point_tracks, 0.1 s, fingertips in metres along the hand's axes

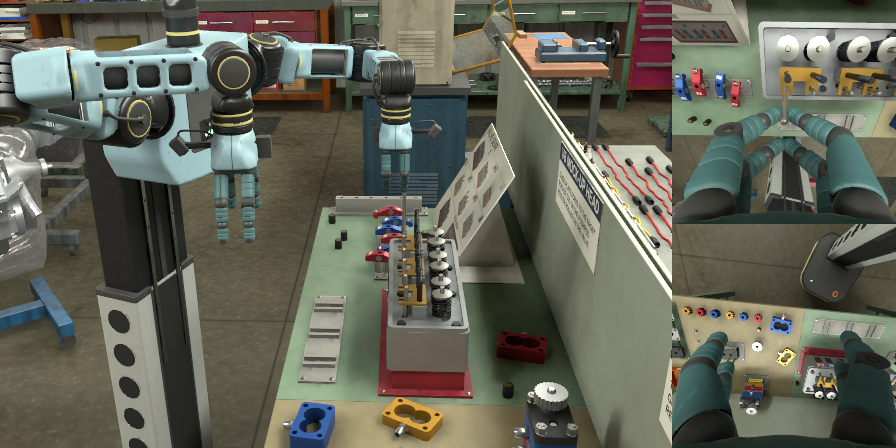R -143 -11 1124, 2 92 40, -3 -40 92, 112, tips 19 -66 131, 19 66 131, -19 66 131, -19 -66 131. L 122 -84 1563, 2 92 40, -7 40 -91, 3, tips 19 10 131, 19 -9 132, -19 -6 130, -19 6 130. Base. Camera 831, -2 -92 -40
0: (232.7, 137.7, 1.076)
1: (235.0, 233.5, 1.063)
2: (242.4, 199.0, 1.184)
3 thumb: (0.019, -0.066, 0.131)
4 index: (0.019, 0.066, 0.131)
5 middle: (-0.019, 0.066, 0.131)
6 ring: (-0.019, -0.066, 0.131)
10: (394.6, 126.5, 1.515)
11: (394.1, 184.5, 1.553)
12: (394.1, 180.7, 1.574)
13 thumb: (0.019, 0.010, 0.131)
14 index: (0.019, -0.009, 0.132)
15 middle: (-0.019, -0.006, 0.130)
16 ring: (-0.019, 0.006, 0.130)
base: (0.000, 0.000, 0.000)

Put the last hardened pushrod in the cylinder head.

0: (232.7, 137.7, 1.076)
1: (235.0, 233.4, 1.064)
2: (242.4, 199.0, 1.184)
10: (394.7, 153.3, 1.535)
11: (394.3, 209.7, 1.574)
12: (394.3, 206.1, 1.592)
13 thumb: (0.019, 0.000, 0.127)
14 index: (0.019, 0.007, 0.125)
15 middle: (-0.019, 0.004, 0.125)
16 ring: (-0.019, -0.004, 0.125)
